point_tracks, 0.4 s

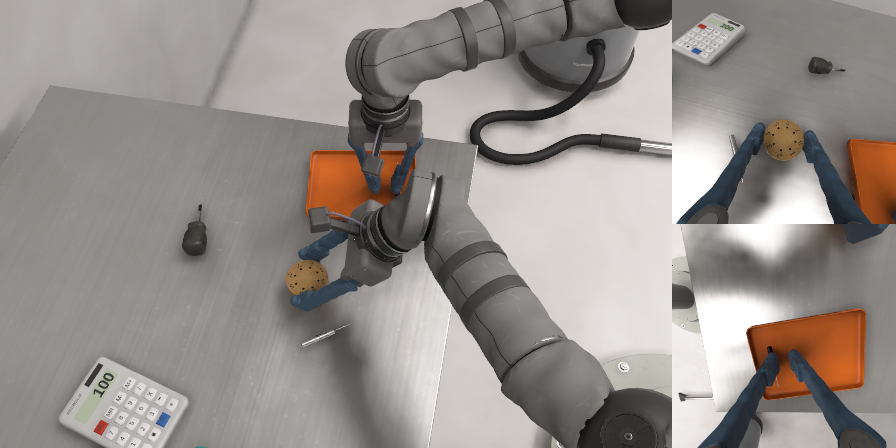R 77 -66 1076, 6 54 84, -100 -1 8, 16. L -38 75 977, -59 37 72, 12 -84 53, 59. Camera 1648, -6 -54 -84
0: (384.5, 129.7, 0.975)
1: (396.3, 180.5, 1.074)
2: (373.1, 180.3, 1.077)
10: (360.4, 247.1, 0.891)
11: (311.9, 252.4, 0.998)
12: (304.1, 301.8, 0.956)

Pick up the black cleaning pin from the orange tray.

0: (391.9, 126.7, 0.969)
1: (402.9, 178.0, 1.068)
2: (379.4, 177.8, 1.071)
10: (360.7, 246.7, 0.890)
11: (311.5, 255.0, 0.995)
12: (304.7, 298.3, 0.958)
